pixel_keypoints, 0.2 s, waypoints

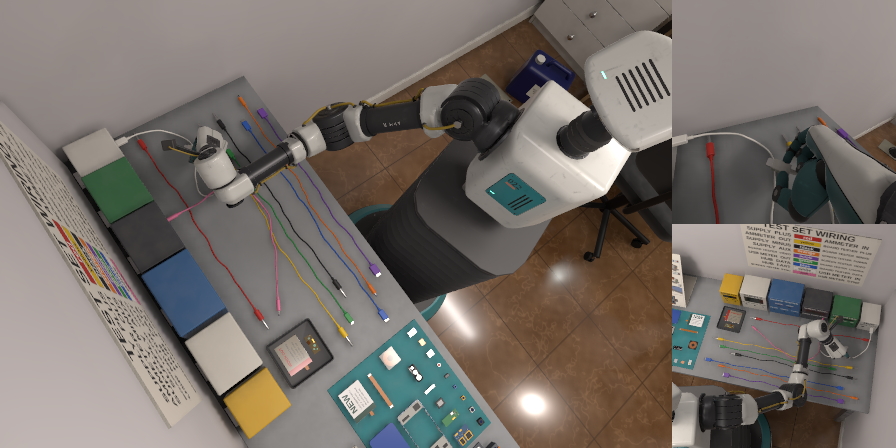R -374 -193 1113, -58 18 80, 17 -93 33, 4, tips 17 34 106, 18 61 108, 7 45 62, -10 43 56, -22 42 51. Base. Camera 1118, 18 -29 -94

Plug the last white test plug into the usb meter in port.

R367360500351397497351388494t501508496i501492496m500499501r500500500l501499500 B501501500
